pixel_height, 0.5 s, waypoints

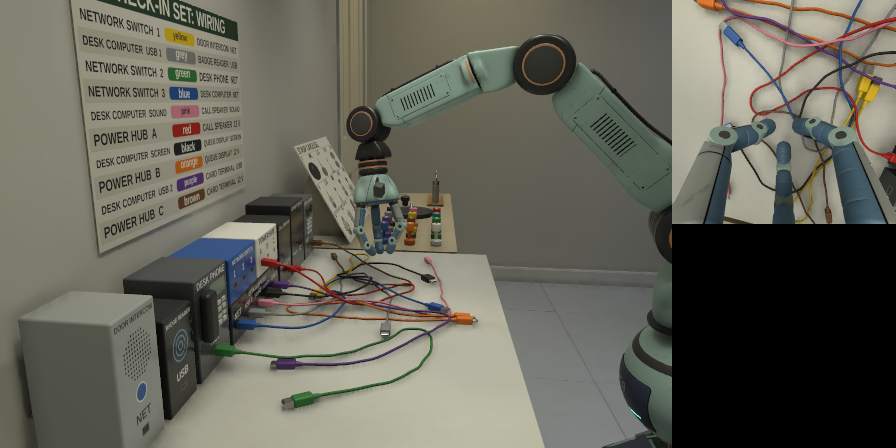R 87 294 1074, 8 97 -21, -87 17 46, 24, tips 0 -20 147, 17 10 147, -17 10 147. Base. Camera 381, 0 22 98, 100 1 0

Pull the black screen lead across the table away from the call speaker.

R372256076521464512499t500500500i500500500m499501500 B500500500
